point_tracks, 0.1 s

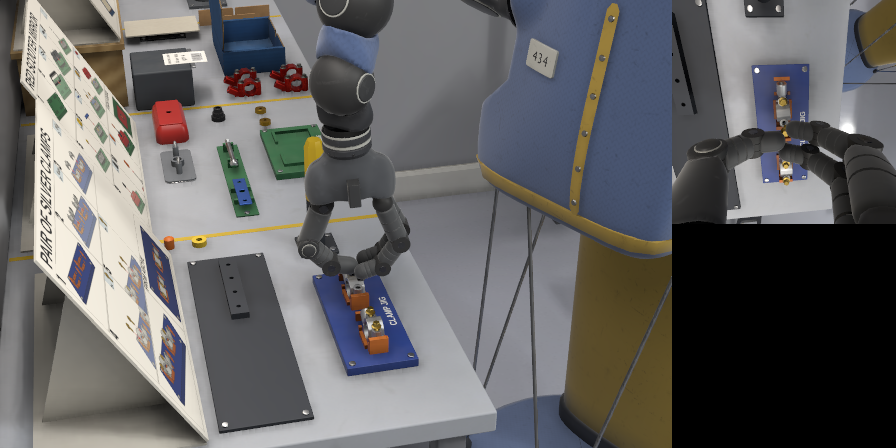R 28 61 1410, 8 86 51, 99 -13 6, 0, tips 0 -10 159, 15 11 160, -15 5 160. Base. Camera 813, -2 -87 -49
0: (349.8, 188.7, 1.349)
1: (348.9, 270.9, 1.409)
2: (364.2, 268.9, 1.410)
3: (0.000, -0.010, 0.159)
4: (0.015, 0.011, 0.160)
5: (-0.015, 0.005, 0.160)
base: (0.000, 0.000, 0.000)

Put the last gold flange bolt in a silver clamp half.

0: (350.0, 190.0, 1.350)
1: (349.0, 272.2, 1.411)
2: (364.6, 270.1, 1.412)
3: (0.000, -0.009, 0.158)
4: (0.015, 0.010, 0.159)
5: (-0.015, 0.004, 0.160)
base: (0.000, 0.000, 0.001)
